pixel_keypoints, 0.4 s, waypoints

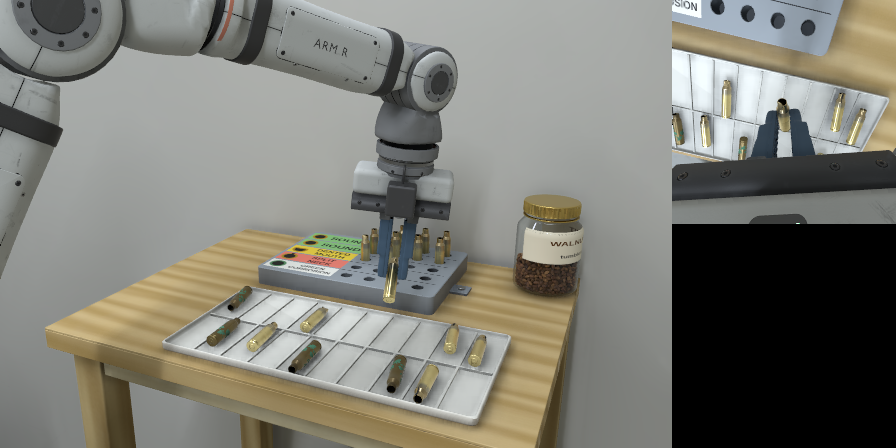R 69 51 754, -8 94 34, 99 12 -11, 12. Camera 355, 0 -96 -29

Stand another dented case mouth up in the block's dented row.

R586424558561523607582525613
